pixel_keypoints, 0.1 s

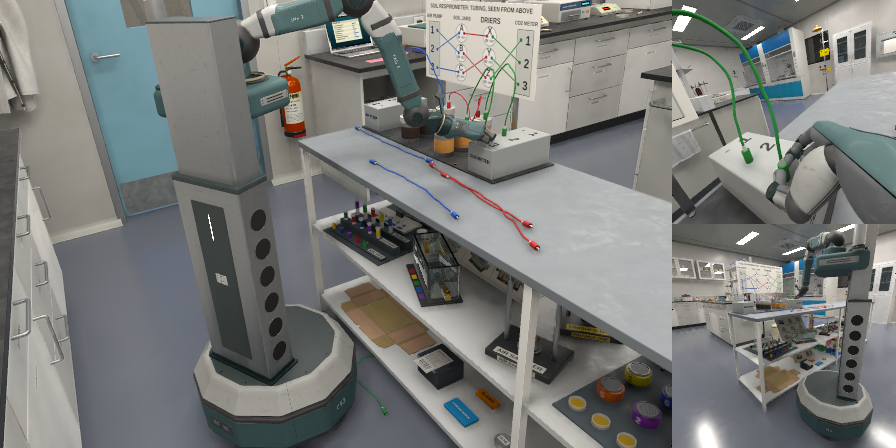R 450 -254 1634, 67 24 71, 67 23 -71, 1, tips 21 35 105, 18 58 108, 6 45 63. Base. Camera 1437, -8 -89 -44

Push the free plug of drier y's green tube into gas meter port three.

R628352501643373503652375499t502498499i501502499m500500500 B500500500
